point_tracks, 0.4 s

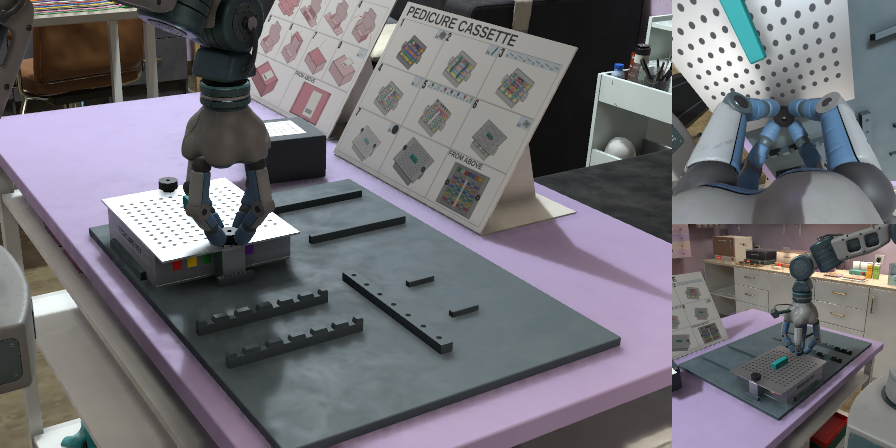R -134 4 1166, -2 92 39, 82 24 -52, 22, tips 0 -21 157, 21 0 157, 0 20 157, -20 0 158. Base. Camera 544, 2 -92 -39
0: (225.5, 135.0, 1.119)
1: (215.3, 222.6, 1.177)
2: (240.9, 230.6, 1.155)
3: (0.000, -0.021, 0.157)
4: (0.021, 0.000, 0.157)
5: (0.000, 0.020, 0.157)
6: (-0.020, 0.000, 0.158)
base: (0.000, 0.000, 0.000)

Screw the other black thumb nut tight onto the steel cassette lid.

0: (225.6, 134.5, 1.119)
1: (228.7, 221.9, 1.178)
2: (227.4, 230.4, 1.153)
3: (0.000, -0.016, 0.155)
4: (0.014, 0.000, 0.154)
5: (0.000, 0.012, 0.154)
6: (-0.012, 0.000, 0.154)
